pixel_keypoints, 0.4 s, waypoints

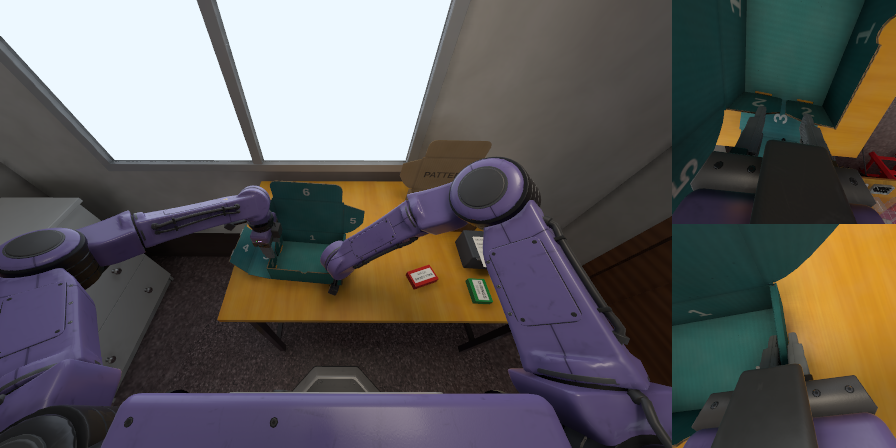R 24 108 751, 7 9 99, 100 5 -7, 15. L -207 74 729, 0 61 80, -9 79 -60, 50. Base. Head 0 52. Camera 1458, 0 -62 -78

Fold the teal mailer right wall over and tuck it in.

R504549519503547516510547516 L427502519433550510440520519
